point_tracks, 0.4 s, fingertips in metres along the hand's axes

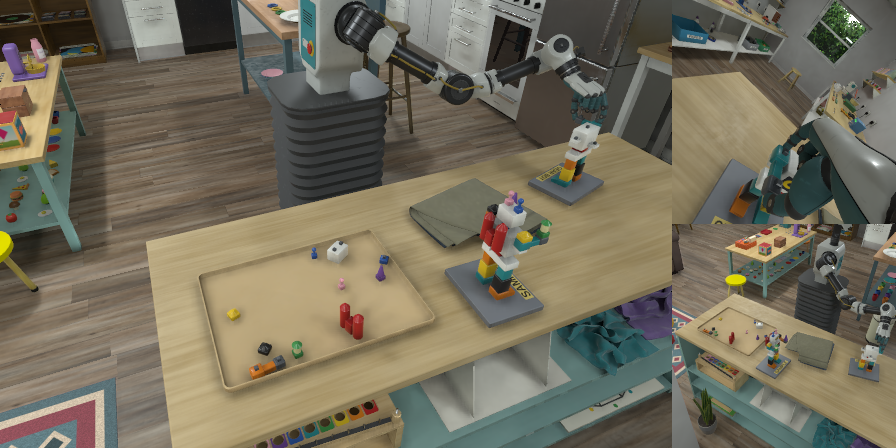R 757 -320 1406, 14 87 47, 58 31 -75, 40, tips 15 10 125, 16 86 125, 6 45 62, -11 42 56, -22 42 51. Base. Camera 833, -1 -79 -62
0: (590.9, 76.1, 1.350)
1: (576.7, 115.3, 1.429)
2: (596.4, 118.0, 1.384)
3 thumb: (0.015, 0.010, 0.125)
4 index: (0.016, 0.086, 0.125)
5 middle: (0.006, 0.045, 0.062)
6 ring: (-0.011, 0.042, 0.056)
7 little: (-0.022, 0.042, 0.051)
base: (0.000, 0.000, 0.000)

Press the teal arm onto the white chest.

0: (588.0, 82.2, 1.362)
1: (576.3, 121.1, 1.435)
2: (590.9, 123.3, 1.402)
3 thumb: (0.016, 0.029, 0.123)
4 index: (0.017, 0.067, 0.124)
6 ring: (-0.011, 0.043, 0.056)
